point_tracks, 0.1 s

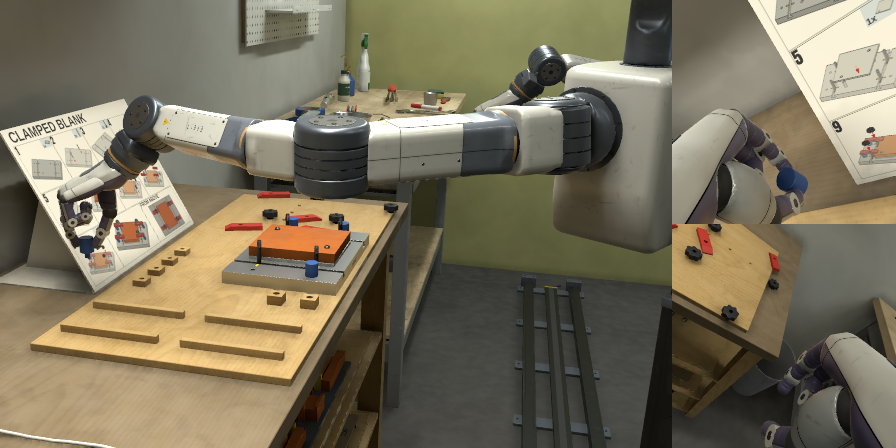R 340 -172 1768, -8 95 29, -93 -17 33, 17, tips 15 25 124, 15 69 125, 6 43 74, -10 41 66, -22 39 59. L -392 26 1224, -9 95 28, 100 7 7, 6, tips 15 -32 124, 16 -63 125, 7 -45 63, -10 -42 56, -22 -42 51. Base. Camera 494, 3 -96 -29
0: (492.1, 94.1, 1.733)
1: (493.0, 148.3, 1.762)
2: (477.0, 146.0, 1.774)
3: (0.015, 0.025, 0.124)
4: (0.015, 0.069, 0.125)
5: (0.006, 0.043, 0.074)
6: (-0.010, 0.041, 0.066)
7: (-0.022, 0.039, 0.059)
10: (85.6, 164.7, 1.190)
11: (94.2, 239.9, 1.225)
12: (77.1, 238.7, 1.223)
13: (0.015, -0.032, 0.124)
14: (0.016, -0.063, 0.125)
15: (0.007, -0.045, 0.063)
16: (-0.010, -0.042, 0.056)
17: (-0.022, -0.042, 0.051)
base: (0.000, 0.000, 0.000)

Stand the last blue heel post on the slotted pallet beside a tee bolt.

0: (492.0, 94.0, 1.732)
1: (492.9, 148.2, 1.761)
2: (477.0, 145.9, 1.773)
4: (0.015, 0.068, 0.125)
5: (0.006, 0.044, 0.074)
6: (-0.010, 0.041, 0.065)
7: (-0.021, 0.039, 0.058)
10: (120.0, 156.0, 1.202)
11: (122.0, 230.4, 1.237)
12: (109.2, 229.0, 1.235)
13: (0.017, -0.050, 0.118)
14: (0.018, -0.047, 0.119)
16: (-0.010, -0.043, 0.056)
17: (-0.021, -0.041, 0.052)
